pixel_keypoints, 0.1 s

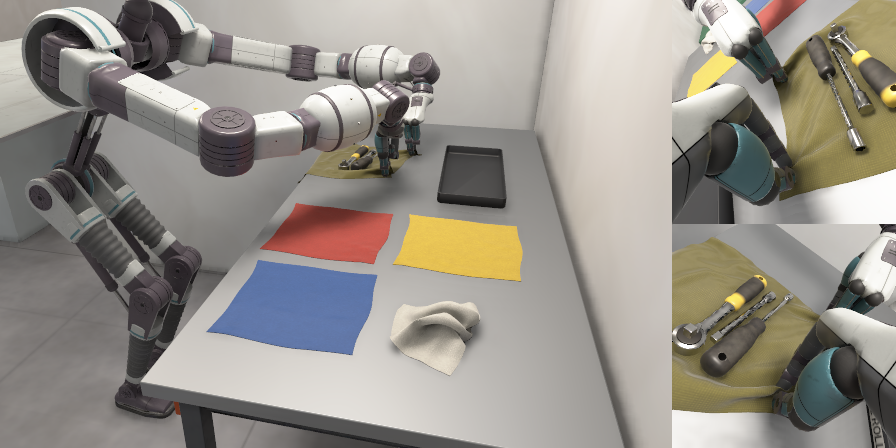R 144 -158 1577, 0 90 44, 30 -42 86, 0, tips 22 48 152, 25 67 153, 9 56 79. L 241 -236 1723, 7 90 42, 28 -42 86, 0, tips 22 -50 152, 25 -69 154, 9 -56 79. Base. Camera 1435, 0 -90 -44

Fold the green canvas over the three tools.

R554358500551420500553417500t502519493i503483493m500499501 L576331501576386501575389501t502482493i503518493m500500500 B500500500
